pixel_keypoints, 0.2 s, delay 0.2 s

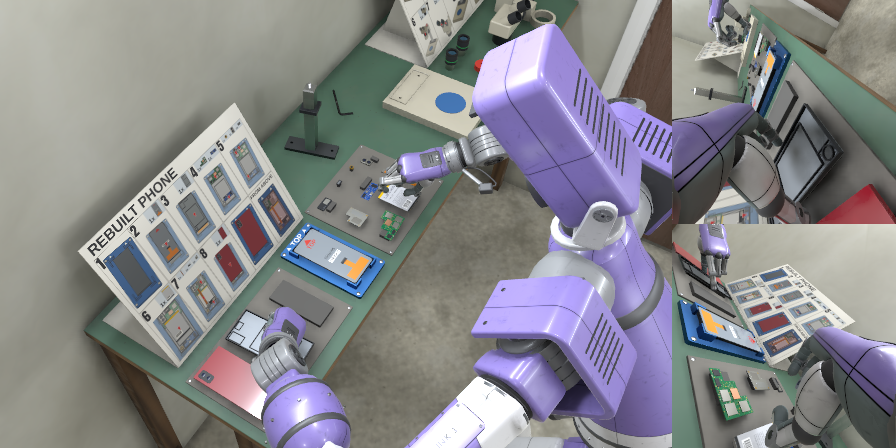R 122 -65 1435, -49 45 74, -85 -8 -52, 25, tips 16 19 107, 16 75 107, 6 43 74, -10 40 66. L -122 218 1272, -49 29 82, -48 70 -53, 56, tips 15 2 124, 15 -96 125, 6 -44 74, -10 -40 66. Base. Camera 1159, 0 -61 -79

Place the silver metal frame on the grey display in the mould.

R589410500563455499548452501t500500500i500500500m500500500r500500499 L463657501425694503444652500t500494500i500506500m500500500r500500500 B500500500
